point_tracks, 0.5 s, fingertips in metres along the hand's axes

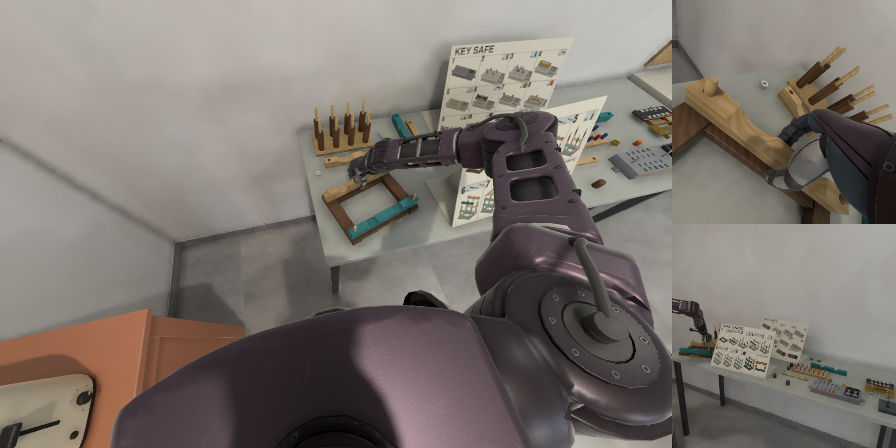R 72 -143 746, 5 51 86, -49 -74 47, 38, tips 12 14 104, 20 64 105, 6 65 105, -8 34 55, -18 33 50. Base. Camera 643, 0 -45 -89
0: (358.1, 151.9, 0.643)
1: (361.3, 185.9, 0.733)
2: (352.0, 174.7, 0.760)
3 thumb: (0.012, 0.014, 0.104)
4 index: (0.020, 0.064, 0.105)
5 middle: (0.006, 0.065, 0.105)
6 ring: (-0.008, 0.034, 0.055)
7 little: (-0.018, 0.033, 0.050)
base: (0.000, 0.000, 0.000)

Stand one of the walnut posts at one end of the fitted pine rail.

0: (362.2, 123.6, 0.571)
1: (362.6, 165.4, 0.661)
2: (355.5, 152.5, 0.689)
3 thumb: (0.013, 0.014, 0.104)
4 index: (0.020, 0.065, 0.105)
